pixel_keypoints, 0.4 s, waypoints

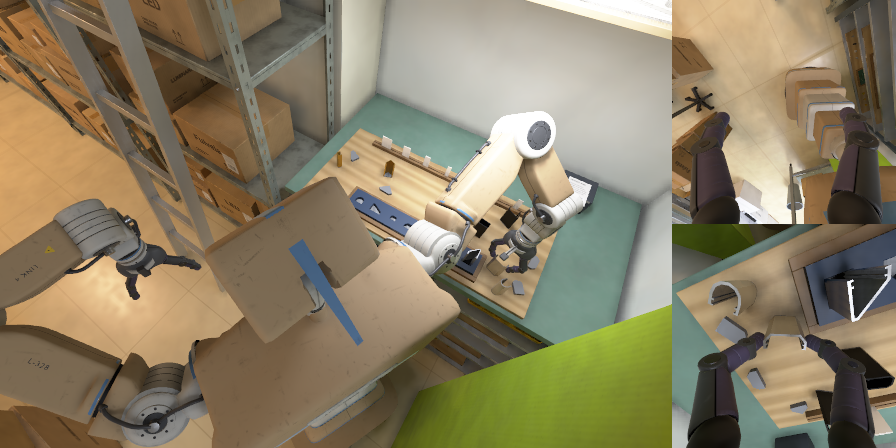R 517 117 983, 0 52 85, -54 -72 44, 44, tips 0 -30 146, 0 31 147. L -413 137 767, 0 53 85, 86 -43 27, 126, tips 0 75 146, 0 -74 147. Base. Camera 979, 0 -53 -85

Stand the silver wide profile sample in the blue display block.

R685524490672562495660544487t500520493i500470491 L305551500360562500300605500 B500500500
